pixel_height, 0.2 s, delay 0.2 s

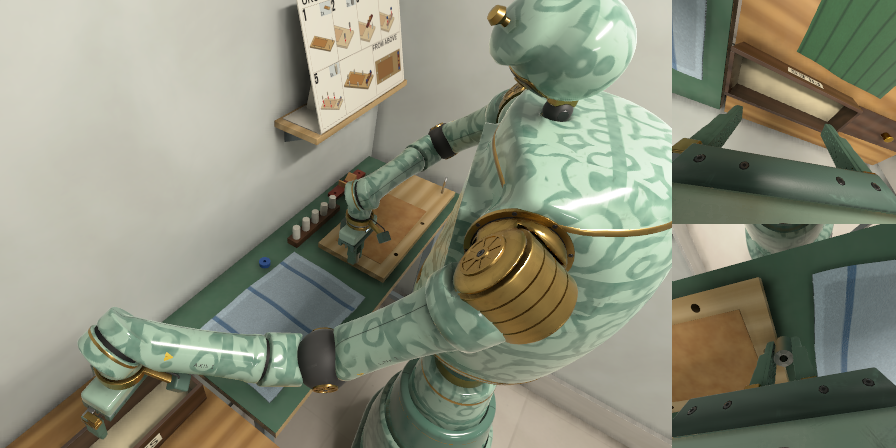R 101 820 788, 0 100 0, -57 0 -82, 21. L -302 702 330, -23 97 10, -38 1 -92, 110. Base. Camera 882, 4 67 74, 100 -6 0

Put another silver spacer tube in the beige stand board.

R377231094499500499480 L127396180 B500500500
